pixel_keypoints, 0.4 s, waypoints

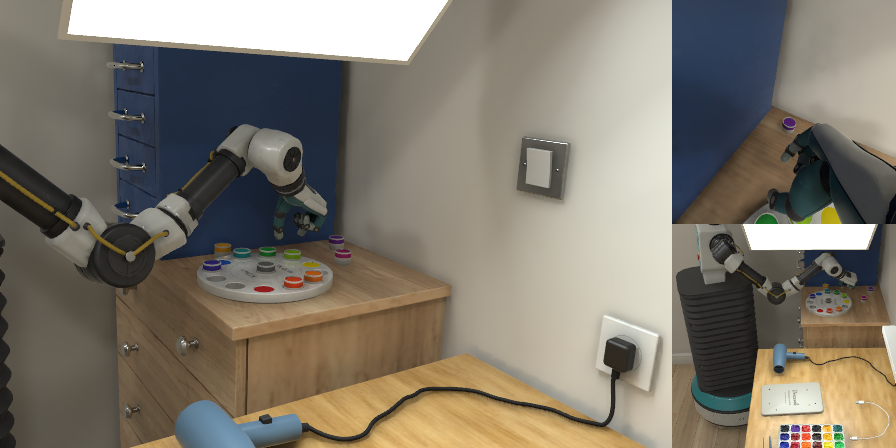R -88 15 1286, -31 80 52, 77 -11 63, 23, tips 15 20 124, 15 74 125, 6 43 73, -10 40 64, -21 39 58. Base. Camera 377, 5 -97 -23

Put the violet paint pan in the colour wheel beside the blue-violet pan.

R507435555485503568506502559t500500500i500500500m500500500r500500501l500500501 B500500500
